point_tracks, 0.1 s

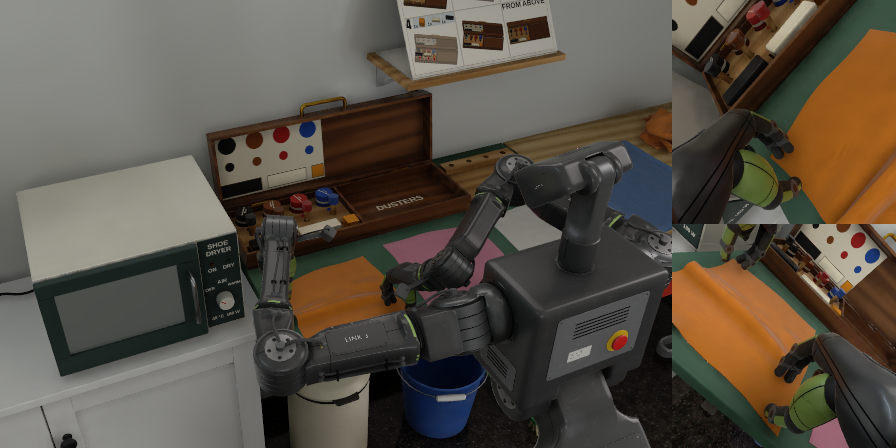R 132 177 1573, -8 75 65, -57 -57 59, 33, tips 15 21 125, 24 69 125, 6 69 125, -10 40 66, -21 39 59. L -109 142 1610, 4 89 45, 20 44 -88, 29, tips 15 -25 124, 23 -69 126, 7 -69 125, -10 -40 66, -21 -39 59. Base. Camera 1056, 0 -82 -57
0: (404.2, 265.2, 1.495)
1: (404.2, 313.0, 1.558)
2: (388.9, 297.4, 1.589)
3: (0.015, 0.021, 0.125)
4: (0.024, 0.069, 0.125)
5: (0.006, 0.069, 0.125)
6: (-0.010, 0.040, 0.066)
7: (-0.021, 0.039, 0.059)
10: (281.4, 239.6, 1.555)
11: (286.9, 293.4, 1.588)
12: (283.7, 281.9, 1.631)
13: (0.015, -0.025, 0.124)
14: (0.023, -0.069, 0.126)
15: (0.007, -0.069, 0.125)
16: (-0.010, -0.040, 0.066)
17: (-0.021, -0.039, 0.059)
base: (0.000, 0.000, 0.000)

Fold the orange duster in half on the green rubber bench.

0: (404.7, 268.5, 1.496)
1: (406.0, 317.2, 1.557)
2: (388.1, 299.0, 1.593)
3: (0.016, 0.013, 0.125)
4: (0.023, 0.069, 0.125)
10: (281.0, 243.3, 1.565)
11: (286.3, 296.7, 1.598)
12: (283.2, 285.1, 1.641)
14: (0.024, -0.068, 0.125)
16: (-0.010, -0.040, 0.065)
